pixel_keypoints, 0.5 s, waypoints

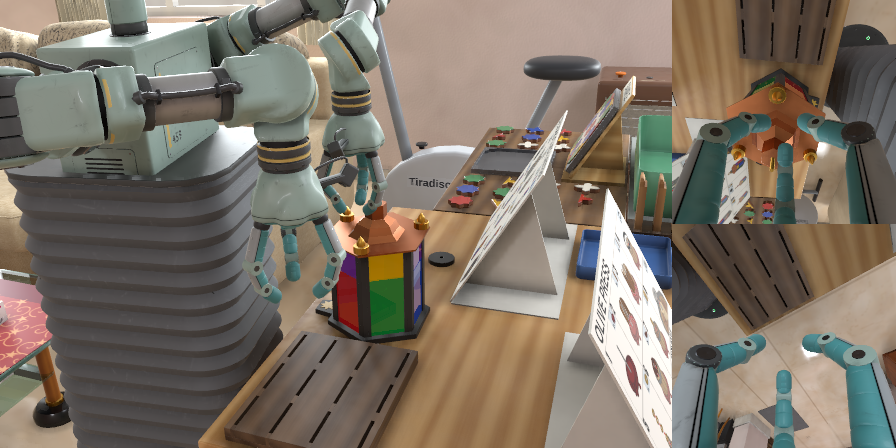R -49 71 831, 5 92 40, 15 39 -91, 44, tips 0 -30 147, 26 15 147, -26 15 147. L 33 -34 1095, 6 91 40, -97 14 -18, 33, tips 0 24 146, 20 -13 146, -22 -11 146. Base. Camera 1412, -6 -92 -40

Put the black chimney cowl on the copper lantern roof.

R451447500456566503461606498t500501500i500500500m500500500 L505330581505441560513424594t500500500i502500501m500499500 B500500500
